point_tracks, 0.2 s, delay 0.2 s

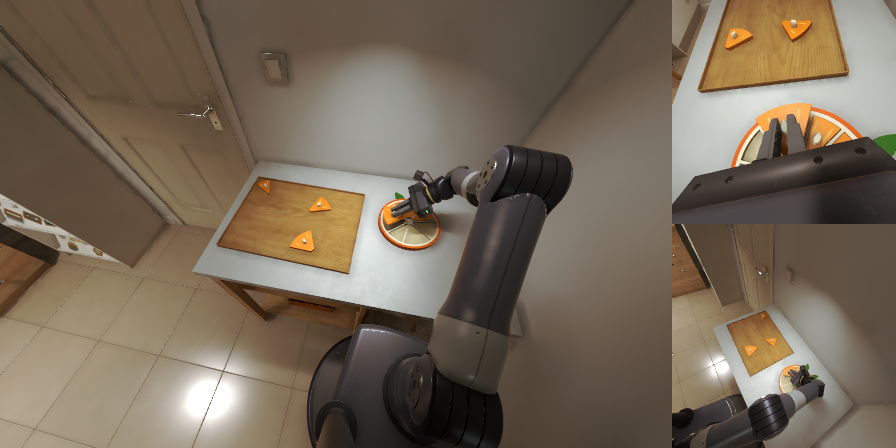R 212 -43 801, -72 39 58, 1 -82 57, 11. Base. Camera 700, 0 -58 -81
0: (426.2, 195.4, 0.732)
1: (394.8, 214.4, 0.792)
2: (393.6, 207.5, 0.810)
base: (0.000, 0.000, 0.000)

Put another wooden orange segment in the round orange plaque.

0: (426.2, 196.7, 0.738)
1: (395.1, 214.7, 0.801)
2: (394.3, 210.3, 0.812)
